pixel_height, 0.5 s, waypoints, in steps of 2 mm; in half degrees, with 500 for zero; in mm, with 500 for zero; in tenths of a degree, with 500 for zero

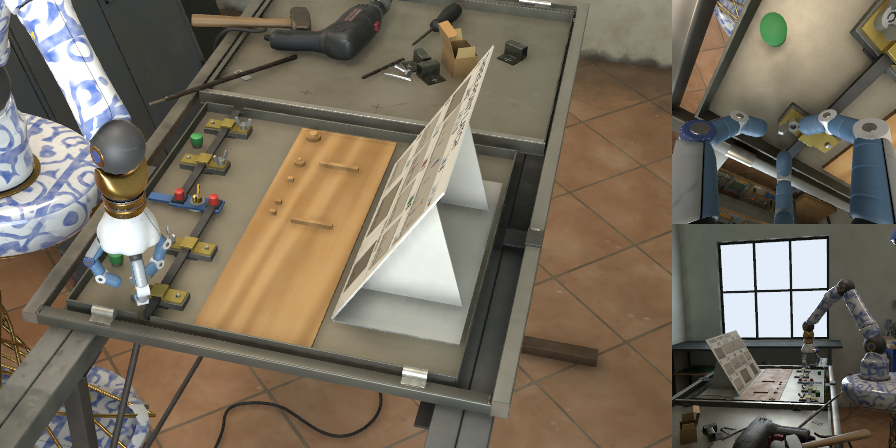R -287 1093 1273, 0 100 0, 99 0 -15, 41, tips 0 -28 132, 26 12 133, -24 14 133. Base. Camera 2024, 1 61 80, 100 -1 0

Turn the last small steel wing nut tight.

R141275465500500500499t500501500i498502500m501499500 B500500500
